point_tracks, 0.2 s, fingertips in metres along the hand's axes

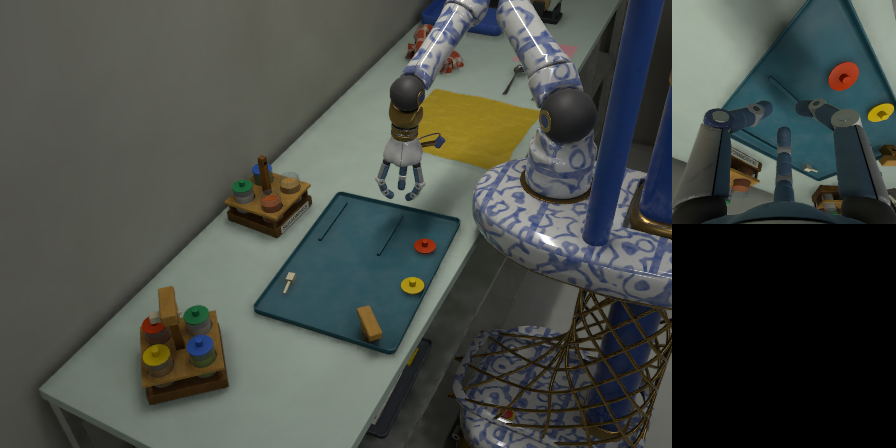R 150 -77 1655, 0 79 61, -18 60 -78, 32, tips 0 -24 146, 21 12 147, -21 12 146. Base. Camera 1927, -7 -77 -63
0: (402.5, 145.6, 1.582)
1: (400.6, 183.7, 1.675)
2: (398.1, 196.2, 1.635)
3 thumb: (0.000, -0.024, 0.146)
4 index: (0.021, 0.012, 0.147)
5 middle: (-0.021, 0.012, 0.146)
base: (0.000, 0.000, 0.000)

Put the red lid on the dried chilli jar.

0: (414.3, 161.4, 1.562)
1: (412.8, 200.5, 1.652)
2: (410.7, 213.1, 1.610)
4 index: (0.020, 0.011, 0.146)
